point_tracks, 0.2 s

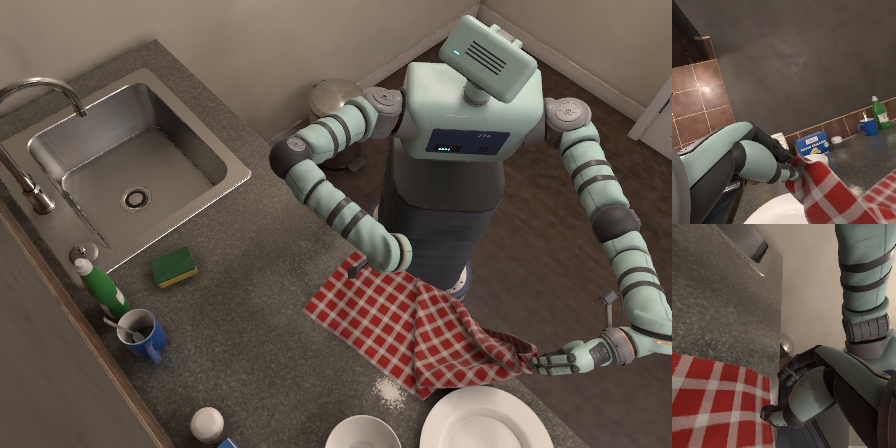R 77 63 1258, 5 48 88, -25 -84 48, 38, tips 13 14 105, 17 65 106, 4 64 105. L 363 246 961, -74 28 61, 56 -24 79, 0, tips 12 -32 106, 18 -44 106, 4 -43 108. Camera 1159, 2 -51 -86
0: (368.1, 225.6, 1.153)
1: (371.1, 260.8, 1.245)
2: (364.3, 239.4, 1.272)
3: (0.013, 0.014, 0.105)
4: (0.017, 0.065, 0.106)
5: (0.004, 0.064, 0.105)
10: (608.7, 351.8, 0.888)
11: (539.6, 358.2, 0.969)
12: (536.6, 363.1, 0.953)
13: (0.012, -0.032, 0.106)
14: (0.018, -0.044, 0.106)
15: (0.004, -0.043, 0.108)

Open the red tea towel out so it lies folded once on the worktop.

0: (367.8, 231.5, 1.171)
1: (370.5, 265.6, 1.263)
2: (363.9, 244.2, 1.290)
5: (0.004, 0.065, 0.105)
10: (608.6, 352.2, 0.888)
11: (539.5, 358.5, 0.969)
12: (536.5, 363.5, 0.953)
13: (0.014, -0.053, 0.099)
14: (0.017, -0.034, 0.102)
15: (0.004, -0.033, 0.103)
